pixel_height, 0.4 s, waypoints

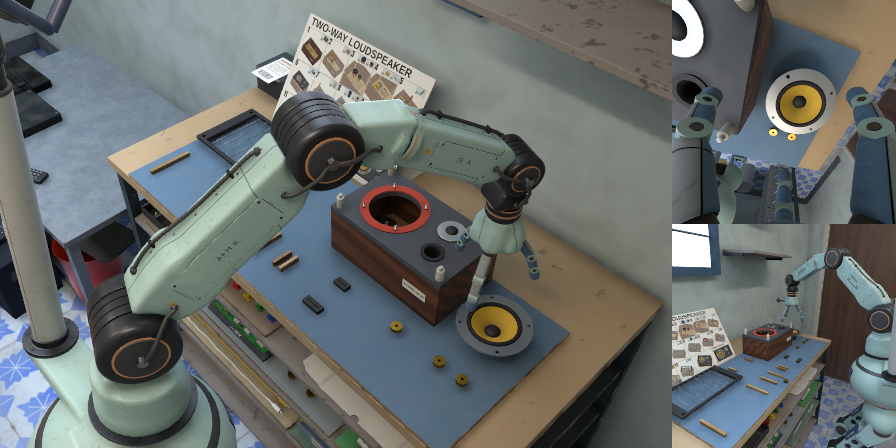R 276 942 847, 0 100 0, 51 0 -86, 142, tips 0 -82 147, 71 41 147, -71 41 147. Base. Camera 1115, 0 70 72, 100 0 0

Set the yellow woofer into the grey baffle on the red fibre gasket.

R498305120499500500500t500501500i500500500m500500500
